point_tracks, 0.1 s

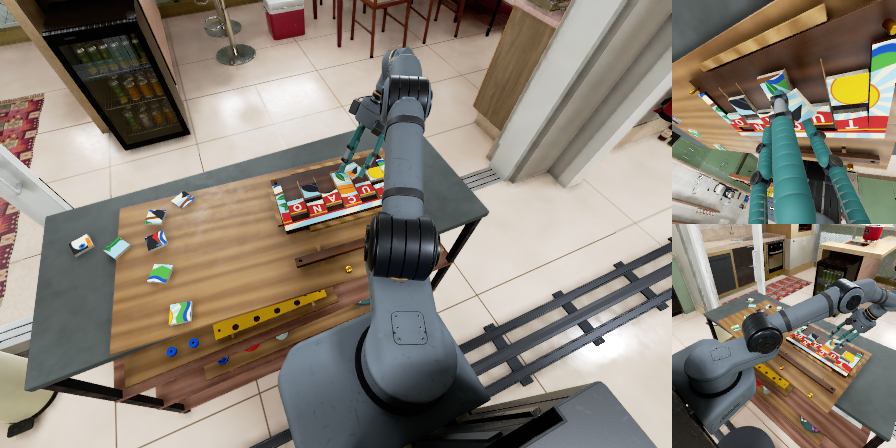R 45 -171 945, -38 75 55, 68 -18 71, 58. Base. Camera 767, 0 -57 -82
0: (367.3, 129.8, 0.879)
1: (341.4, 166.7, 0.917)
2: (358.1, 165.5, 0.973)
base: (0.000, 0.000, 0.000)

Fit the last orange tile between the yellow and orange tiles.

0: (373.7, 129.5, 0.884)
1: (344.4, 161.5, 0.936)
2: (362.1, 163.5, 0.979)
